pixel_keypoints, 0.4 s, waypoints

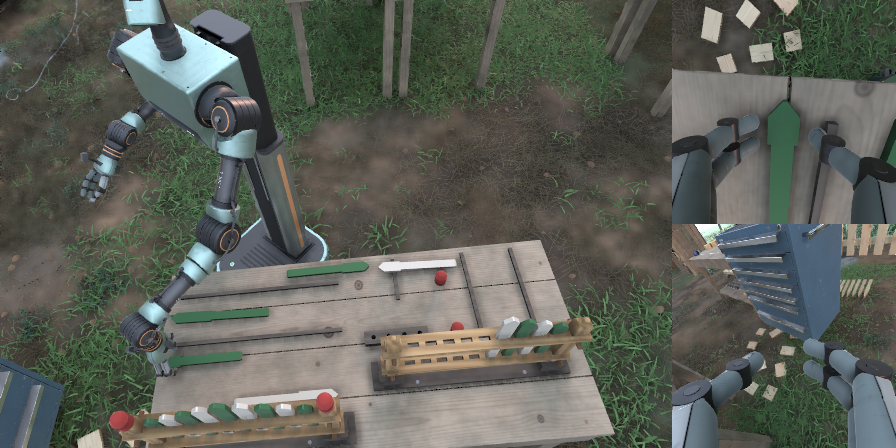R -821 -94 1503, -47 88 3, -68 -38 63, 38, tips 0 -28 145, 12 27 146, -12 26 146. L -488 402 1339, 6 56 82, -7 -82 57, 47, tips 0 33 146, 12 -32 147, -12 -31 146. Base. Camera 1323, -8 -56 -82

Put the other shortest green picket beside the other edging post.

R271409500258461500252452500t500501500i500500500m500500500 L323682510340689508337717511t500500500i500500500m500500500 B500500500
